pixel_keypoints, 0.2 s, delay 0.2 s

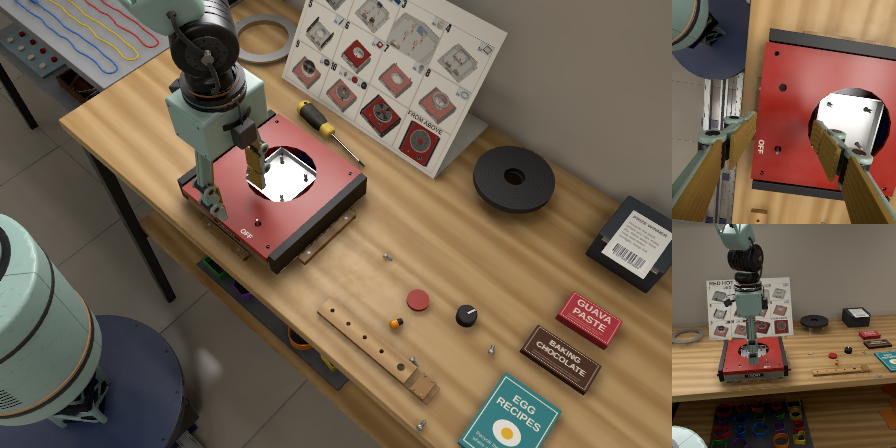R -170 -56 1042, 0 55 84, 67 -62 41, 79. Base. Camera 947, 0 -55 -84

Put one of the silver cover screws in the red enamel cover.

R443386474441467487457445465 B500500500
